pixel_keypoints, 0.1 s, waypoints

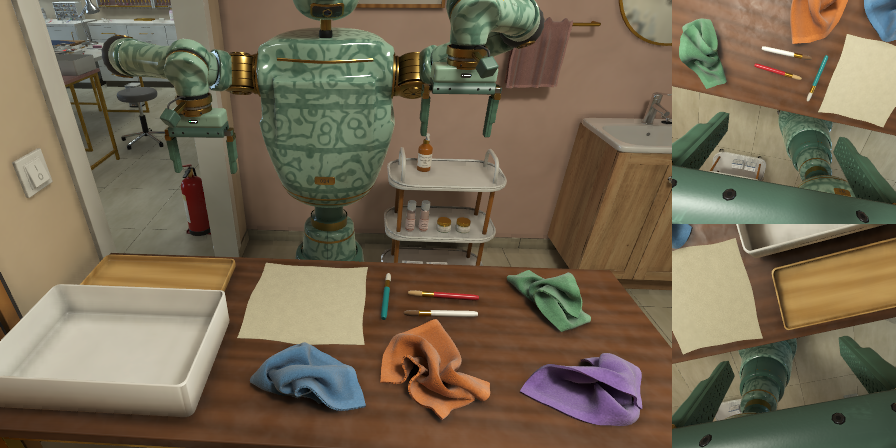R -279 -123 938, 1 85 52, -100 -2 5, 110. L 232 -183 848, 0 86 51, -100 -3 5, 110. Base. Camera 686, 0 -86 -51

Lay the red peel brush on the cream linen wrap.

R363354518401434517343432516 L624289520582380518648382518 B501501500
